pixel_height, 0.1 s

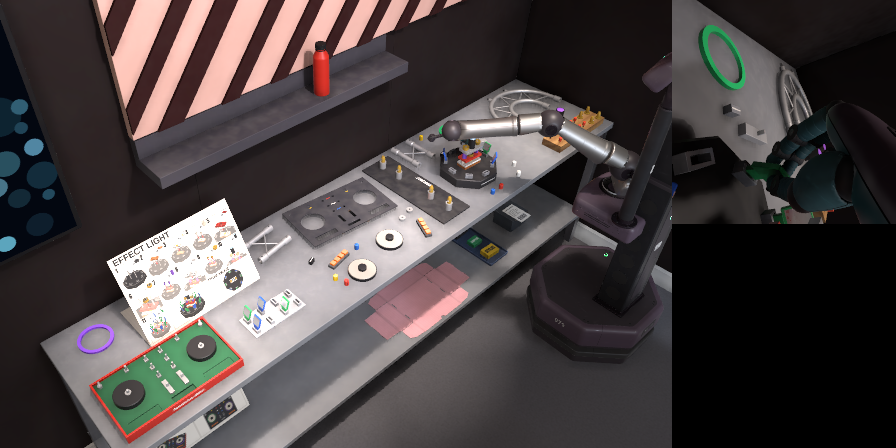R 530 1494 2168, 51 84 17, 13 -27 95, 3, tips 15 38 125, 24 56 126, 6 56 126, -10 40 66, -21 39 60. Base. Camera 1588, -1 67 75, 100 1 0

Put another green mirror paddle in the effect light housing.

R468140095500500500497t501511496i498492497m500493496r500500498l501501498 B500500500
